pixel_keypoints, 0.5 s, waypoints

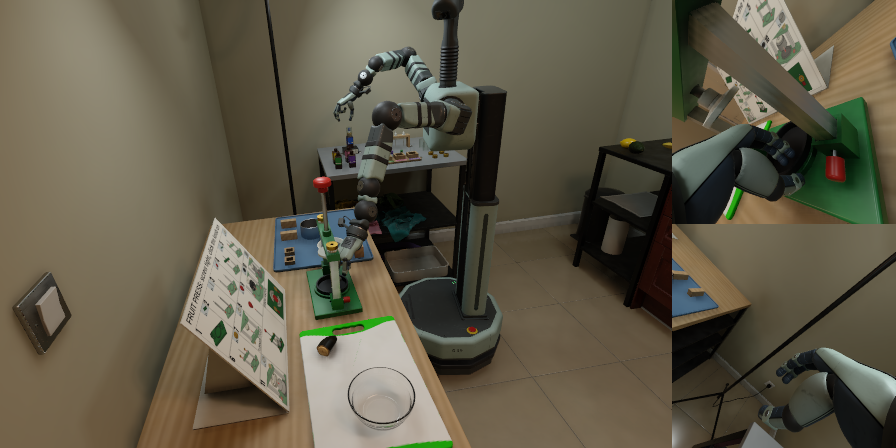R 40 -486 1794, 1 93 36, -99 5 -10, 40, tips 12 13 104, 20 66 105, 6 66 105, -8 34 55. L 15 150 1148, -5 94 34, 57 -25 78, 20, tips 13 -23 104, 20 -56 105, 5 -56 105, -8 -34 55. Base. Camera 1529, -7 -89 -45

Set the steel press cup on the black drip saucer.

R507301500513342500502342501t500500500i500500500m500501500r500500500 L519479524520532523513539523t500501500i500500500m500499500r500500499 B500500500
